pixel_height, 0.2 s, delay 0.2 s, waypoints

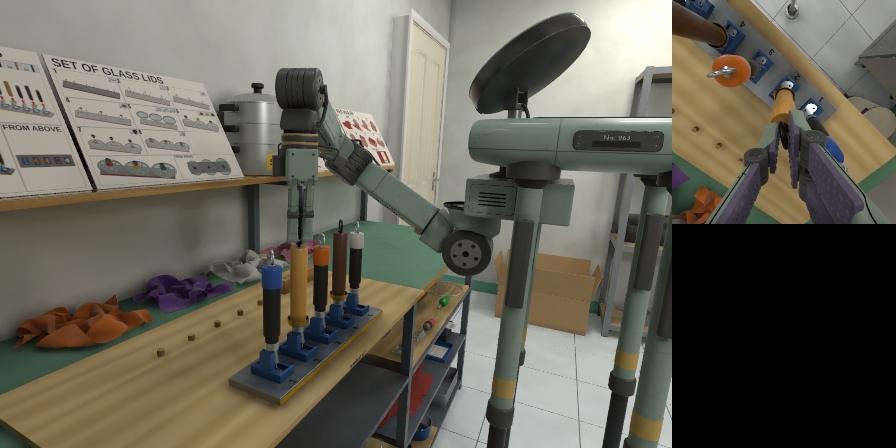R -62 158 717, 0 100 0, 23 0 -97, 9. Base. Camera 427, 1 19 98, 100 -3 0

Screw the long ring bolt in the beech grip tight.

R298230269500596500501 B500499500
